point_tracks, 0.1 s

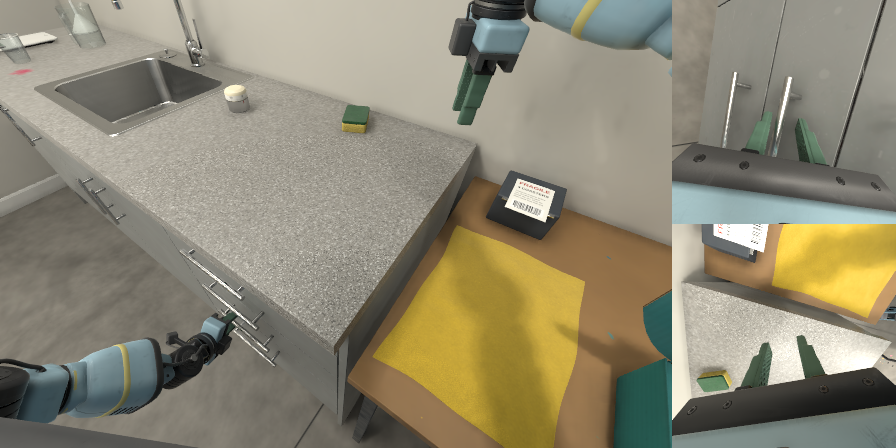R 198 -178 444, -1 68 73, -12 73 -68, 36. L -295 276 816, 19 -14 97, 37 -90 -21, 34. Base. Head 7 47. Camera 830, 0 -68 -73
0: (495.6, 14.2, 0.356)
1: (459.5, 100.4, 0.463)
2: (466.3, 116.9, 0.425)
10: (204.8, 343.0, 0.700)
11: (234.3, 312.0, 0.811)
12: (228.6, 327.8, 0.822)
base: (0.000, 0.000, 0.000)
head: (0.121, 0.821)

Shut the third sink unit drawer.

0: (495.7, 14.0, 0.355)
1: (459.6, 100.3, 0.462)
2: (466.3, 116.8, 0.424)
10: (197.6, 349.6, 0.674)
11: (229.1, 316.6, 0.785)
12: (223.3, 332.8, 0.796)
head: (0.121, 0.824)
